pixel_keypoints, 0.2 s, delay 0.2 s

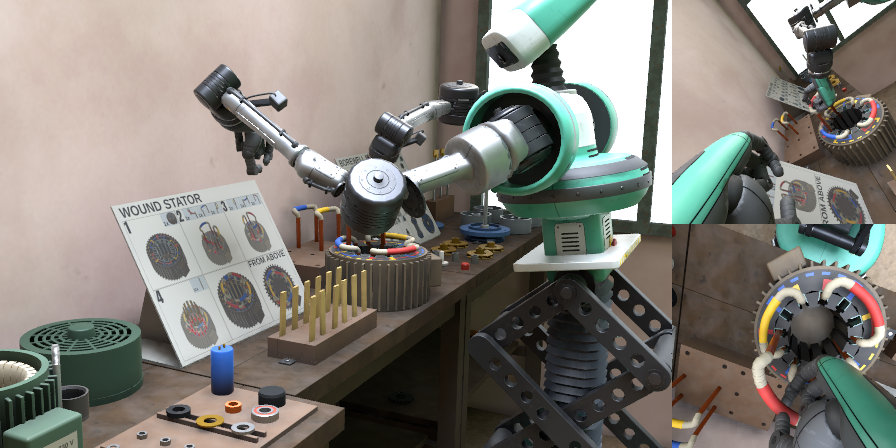R 37 -52 1856, -62 23 75, 26 96 -8, 0, tips 18 35 106, 19 56 108, 7 44 63, -10 42 56, -22 42 51. L -140 -101 1558, 7 89 45, -30 45 -84, 13, tips 18 -27 106, 17 -67 108, 6 -43 74, -10 -40 66, -22 -39 60. Base. Camera 1250, 1 -98 -18

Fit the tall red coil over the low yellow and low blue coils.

R551479506514494505516502505t501515492i504484488m500501499r500500500l500500500 L418329500421425498430413502t500500500i500500499m500500500r500500500l501500499
